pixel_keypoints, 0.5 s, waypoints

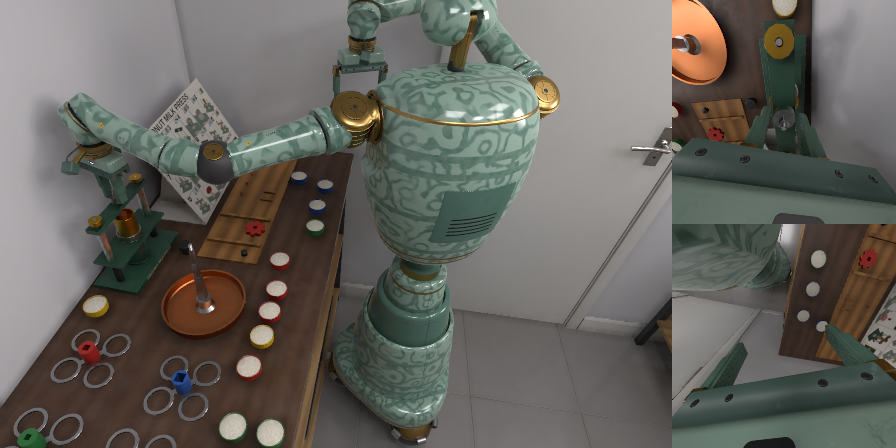R 60 -343 1161, -3 74 67, -96 17 -22, 110. L -528 -70 1039, -3 74 67, -89 -33 32, 36. Base. Camera 892, 4 -74 -67

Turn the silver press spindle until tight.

R525240500544304501498310499 L263391500268461481292449520 B501500500
